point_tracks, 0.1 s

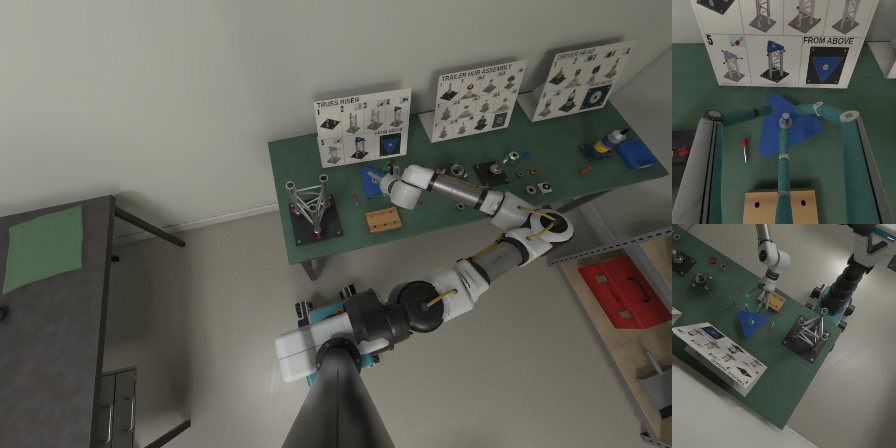R 179 -207 1066, -14 -40 90, 92 28 27, 40, tips 0 -27 200, 23 13 199, -23 13 200. Base. Camera 1866, 0 -36 -93
0: (387.1, 180.8, 0.958)
1: (371.5, 171.1, 1.058)
2: (384.1, 175.8, 1.074)
3: (0.000, -0.027, 0.200)
4: (0.023, 0.013, 0.199)
5: (-0.023, 0.013, 0.200)
base: (0.000, 0.000, 0.000)

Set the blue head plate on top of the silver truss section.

0: (387.0, 187.3, 0.977)
1: (372.2, 176.8, 1.078)
2: (384.3, 181.6, 1.093)
